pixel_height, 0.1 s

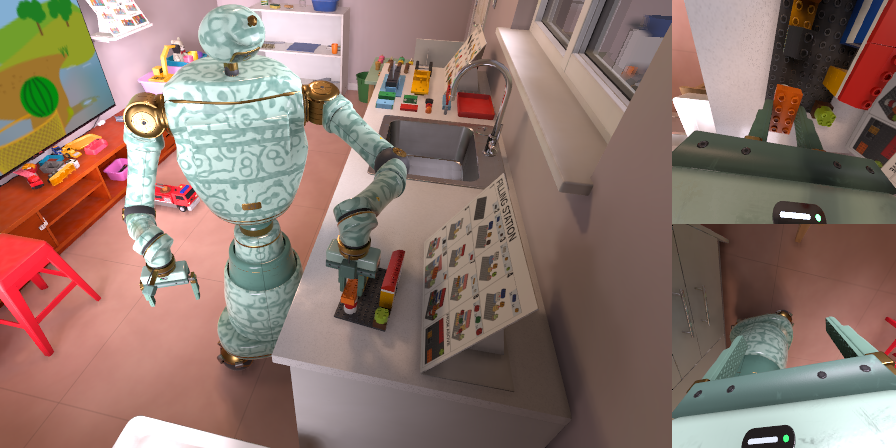R -443 862 695, 0 100 0, -98 0 -22, 110. L 47 682 585, 1 100 -1, 95 -1 -32, 31. Base. Camera 1196, 1 64 77, 100 -1 0

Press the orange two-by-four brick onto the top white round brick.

R174297335 L351287513501500500511 B500500500
